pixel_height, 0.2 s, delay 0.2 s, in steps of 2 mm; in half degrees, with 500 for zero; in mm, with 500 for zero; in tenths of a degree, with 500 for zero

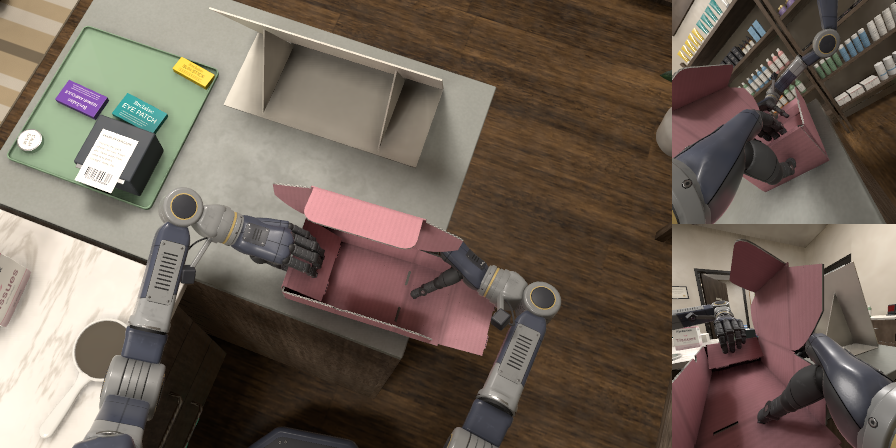R 140 1168 340, -86 51 2, -30 -53 79, 96, tips 20 -11 124, 23 101 125, 4 107 126, -13 107 122, -28 105 102. L -71 1159 331, 44 89 -11, -86 45 23, 41, tips 15 -29 123, 21 -86 126, 4 -85 125, -12 -93 122, -27 -84 109. Base. Camera 2096, 0 94 34, 100 0 0

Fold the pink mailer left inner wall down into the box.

R407264460503500500500t479498496i500499500m500500500r500499500l501499501 L297267467505500522486t500496499i500500500m500503500r500501500 B500500500
